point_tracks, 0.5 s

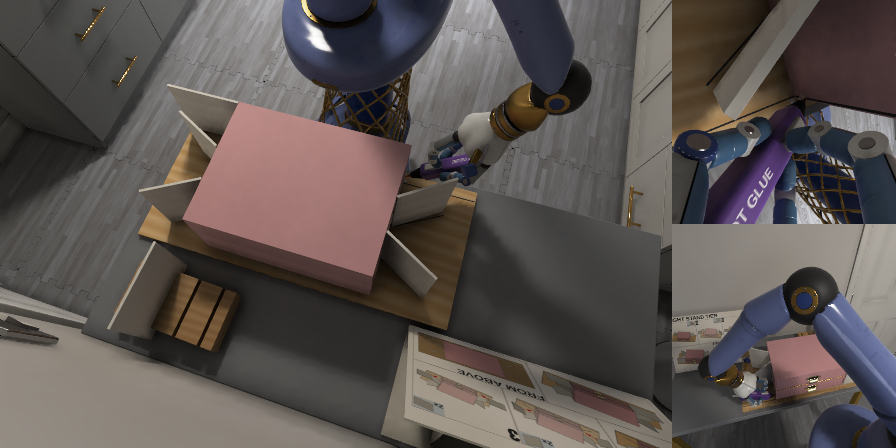R 198 -110 793, -44 31 85, -41 -90 12, 20, tips 0 -20 148, 9 5 139, -20 13 145. Base. Camera 807, -4 -36 -93
0: (488.2, 133.1, 0.691)
1: (445.3, 173.9, 0.790)
2: (435.9, 154.8, 0.795)
3: (0.000, -0.020, 0.148)
4: (0.009, 0.005, 0.139)
5: (-0.020, 0.013, 0.145)
base: (0.000, 0.000, 0.000)

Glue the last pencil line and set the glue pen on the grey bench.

0: (494.9, 120.3, 0.657)
1: (447.3, 160.9, 0.757)
2: (441.0, 148.3, 0.760)
3: (0.000, -0.008, 0.143)
4: (-0.001, 0.000, 0.133)
5: (-0.007, 0.003, 0.138)
